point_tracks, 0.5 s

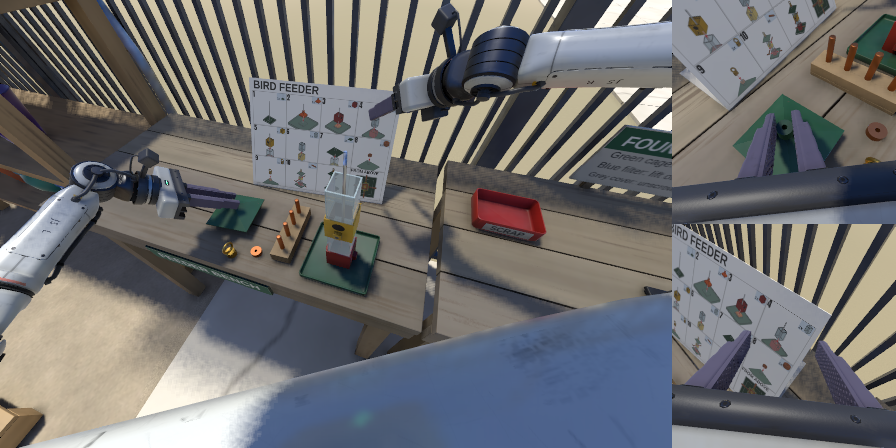R 132 -265 541, -28 -23 93, 94 -28 21, 88. L -281 -64 627, 65 5 76, 53 69 -50, 21. Base. Head -12 54. Camera 541, 0 -59 -81
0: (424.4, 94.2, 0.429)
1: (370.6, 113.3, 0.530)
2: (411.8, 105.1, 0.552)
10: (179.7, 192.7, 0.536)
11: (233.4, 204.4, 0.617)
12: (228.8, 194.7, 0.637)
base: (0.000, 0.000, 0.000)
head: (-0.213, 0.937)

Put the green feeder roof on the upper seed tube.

0: (424.5, 94.3, 0.429)
1: (370.7, 113.3, 0.530)
2: (411.9, 105.2, 0.552)
10: (174.3, 168.0, 0.455)
11: (236.3, 181.2, 0.538)
12: (233.7, 176.2, 0.549)
